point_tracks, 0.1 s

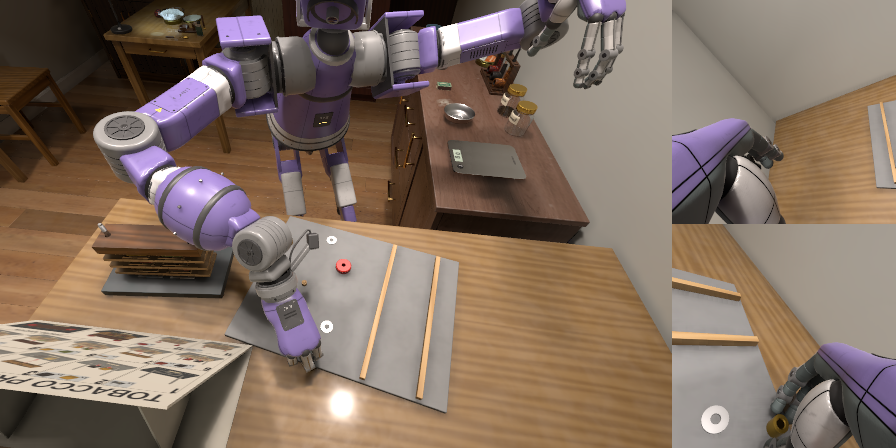R -57 222 581, -4 65 76, 45 69 -56, 23, tips 15 25 125, 24 63 126, 6 62 126, -10 40 66. L 372 -270 539, -4 64 76, -29 -74 61, 96, tips 15 12 123, 21 -106 124, 4 -106 125, -13 -107 122. Base. Camera 1438, 4 -64 -76
0: (300.4, 317.7, 0.489)
1: (298.8, 335.0, 0.593)
2: (308.1, 356.3, 0.569)
3: (0.015, 0.025, 0.125)
4: (0.024, 0.063, 0.126)
5: (0.006, 0.062, 0.126)
6: (-0.010, 0.040, 0.066)
10: (605.0, -25.3, 0.448)
11: (533.1, 48.7, 0.575)
12: (582.5, 78.8, 0.504)
13: (0.015, 0.012, 0.123)
14: (0.021, -0.106, 0.124)
15: (0.004, -0.106, 0.125)
16: (-0.013, -0.107, 0.122)
base: (0.000, 0.000, 0.000)

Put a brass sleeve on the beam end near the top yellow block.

0: (300.4, 317.9, 0.490)
1: (299.8, 337.6, 0.591)
2: (306.9, 354.1, 0.573)
3: (0.015, 0.030, 0.125)
4: (0.024, 0.057, 0.126)
5: (0.006, 0.056, 0.126)
10: (605.0, -25.4, 0.448)
11: (533.1, 48.7, 0.575)
12: (582.5, 78.8, 0.504)
